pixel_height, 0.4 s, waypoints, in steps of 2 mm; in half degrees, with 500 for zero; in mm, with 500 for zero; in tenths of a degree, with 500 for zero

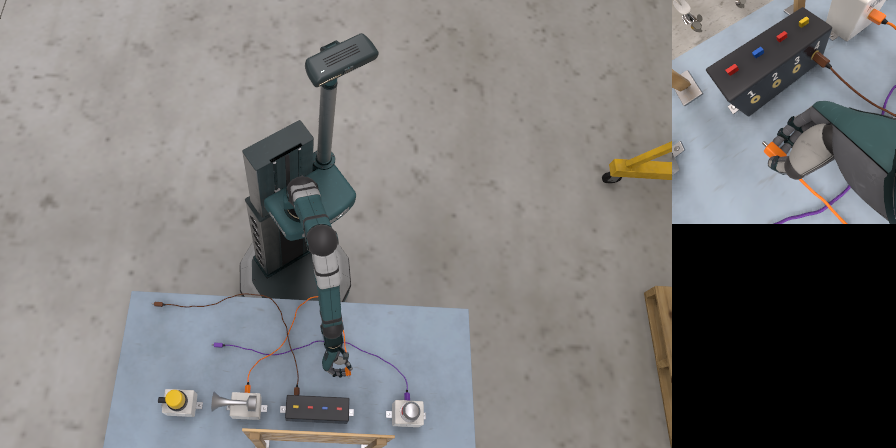R 155 2221 414, 67 70 -23, -73 57 -38, 12, tips 15 29 124, 24 58 125, 6 54 125. Base. Camera 3116, 5 91 41, 100 -5 0

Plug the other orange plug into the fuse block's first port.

R336378445504516496488t501511497i499495498m499494497 B500500500
